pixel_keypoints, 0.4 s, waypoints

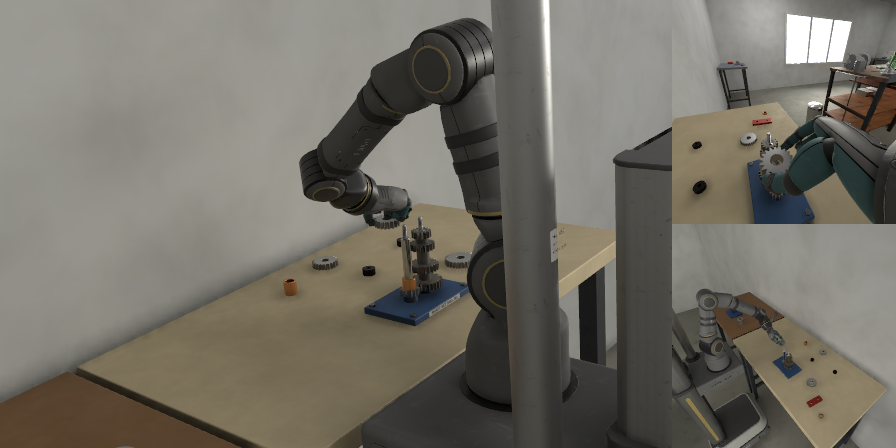R 85 -8 1460, 1 47 88, 99 -14 7, 23, tips 13 15 104, 13 63 105, 5 38 53. Base. Camera 624, -11 -94 -31

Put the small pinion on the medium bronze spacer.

R563430513558486513575484510t501514498i502486497m500500500 B500500500
